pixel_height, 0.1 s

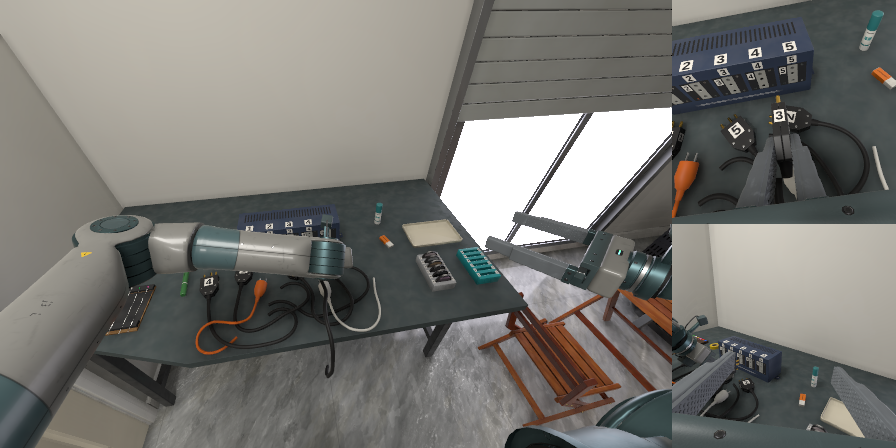R 346 346 376, -65 18 74, 76 9 65, 128. L -40 567 481, -8 77 63, 99 0 13, 18. Camera 697, 0 66 75, 100 0 0

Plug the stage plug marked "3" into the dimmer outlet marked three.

R507229351500500500500 L300263122501500500482
